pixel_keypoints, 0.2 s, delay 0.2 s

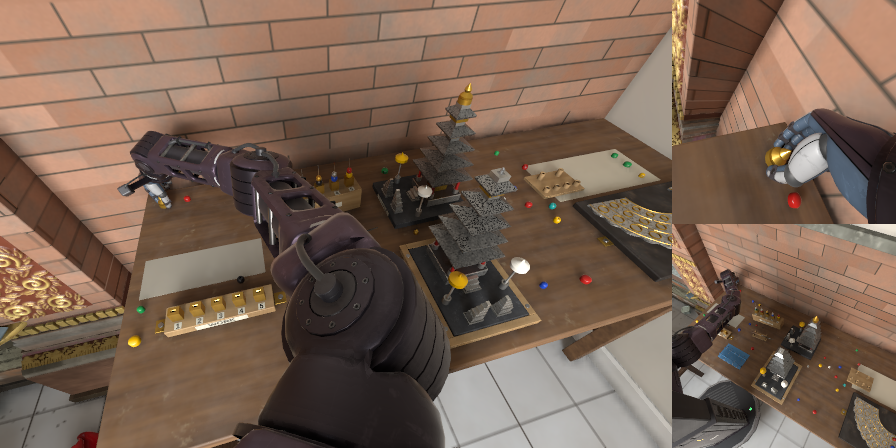R -421 -58 733, 0 66 76, -76 -49 42, 20, tips 12 19 105, 20 53 106, 5 51 106, -8 34 56, -18 33 50. Base. Head -75 49. Camera 1329, 0 -66 -75

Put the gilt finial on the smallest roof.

R302401495330465501324458491t501515497i499494498m500495497r500500497l501500498 B500500500
